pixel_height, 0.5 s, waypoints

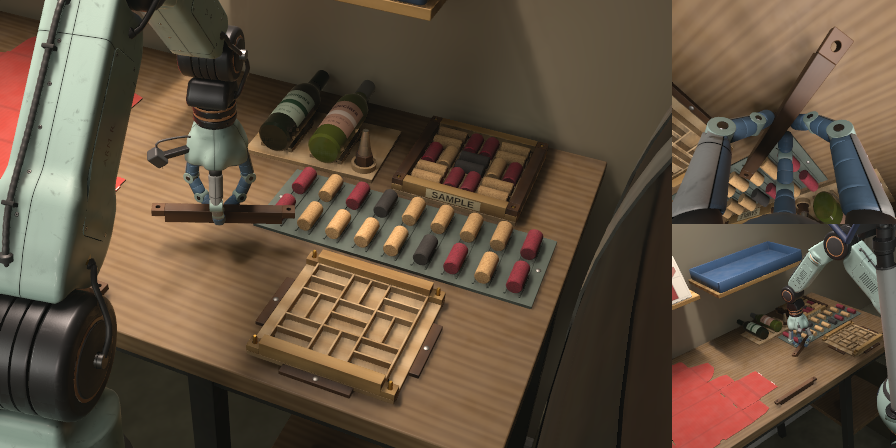R -145 848 1091, 0 100 -4, -4 4 100, 18, tips 0 -21 146, 12 9 144, -12 9 144. Base. Camera 915, 2 62 78, 100 -3 0

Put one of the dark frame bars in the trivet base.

R251241066500434499485t500505498i499497499m501496498 B500500500
